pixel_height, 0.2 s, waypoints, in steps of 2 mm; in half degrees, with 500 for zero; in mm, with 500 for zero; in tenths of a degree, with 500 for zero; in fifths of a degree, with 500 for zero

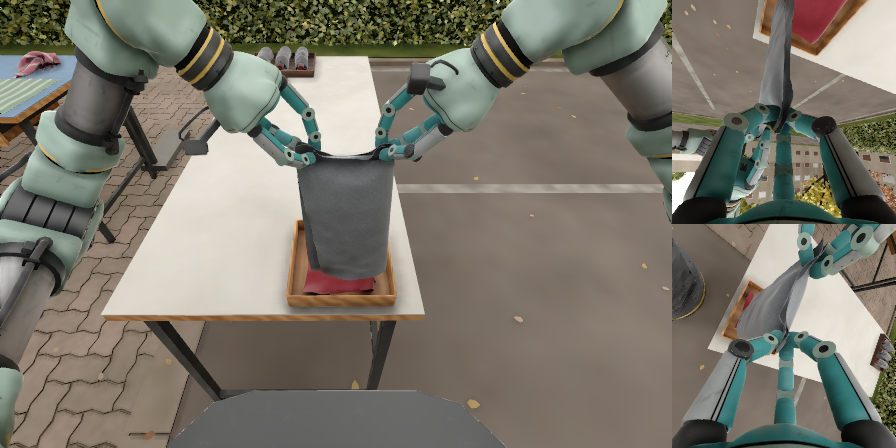R 75 237 388, -58 78 22, 1 -26 97, 0, tips 0 -8 148, 5 6 148, -5 6 148. L -40 242 390, 60 78 20, -68 37 63, 0, tips 0 5 148, 11 -6 146, -5 -4 148. Base. Head 0 45. Camera 1423, 0 71 71, 100 0 0

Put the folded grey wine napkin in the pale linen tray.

R390146592501500501510t500518490i482487486m518486486 L309148590500500501509t500484491i482510489m521513485 B500499500 E500500
